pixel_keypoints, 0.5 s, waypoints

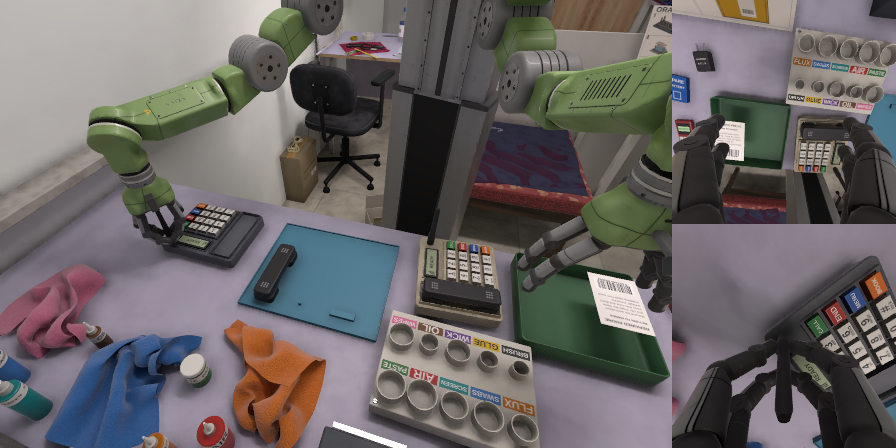R -384 22 761, 3 73 68, 81 -41 41, 10, tips 19 -13 146, 18 13 146, -18 4 146, -18 -6 146. L 333 77 438, 3 74 67, -97 -13 18, 126, tips 18 74 147, 18 -74 147, -18 -74 147, -18 74 147. Base. Camera 579, -3 -74 -68

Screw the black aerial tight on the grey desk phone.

R302451500322511512328515486t500514493i500478490m500478487r500522488 L802482500690571501812600499 B500500500
